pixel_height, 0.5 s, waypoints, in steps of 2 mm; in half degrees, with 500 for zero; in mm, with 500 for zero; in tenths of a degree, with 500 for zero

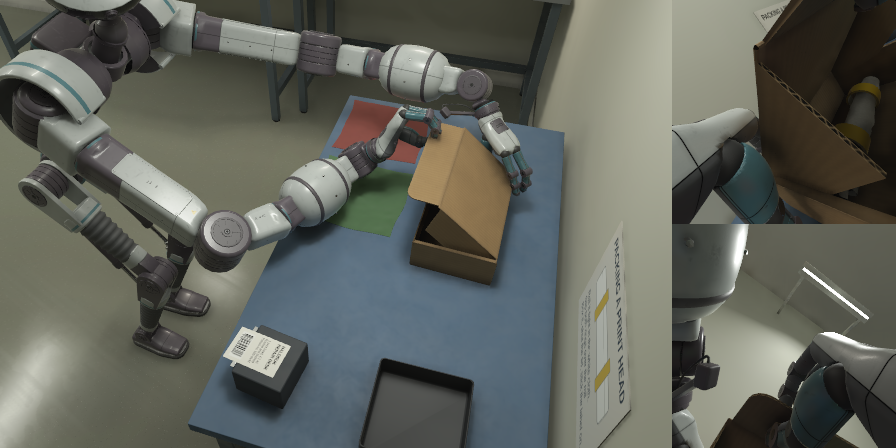R 256 858 1104, 94 -12 -31, -11 -99 4, 4, tips 21 21 154, 29 43 131, 8 46 127. L 432 1023 1102, 20 95 -24, -44 30 85, 106, tips 21 5 154, 30 -122 155, 6 -121 154. Base. Camera 1939, 0 74 68, 100 0 0

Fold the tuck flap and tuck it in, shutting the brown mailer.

R444131535501501502497t500510499i500506507m499505508 L501178458500500500498t500500500i501504500m500500500
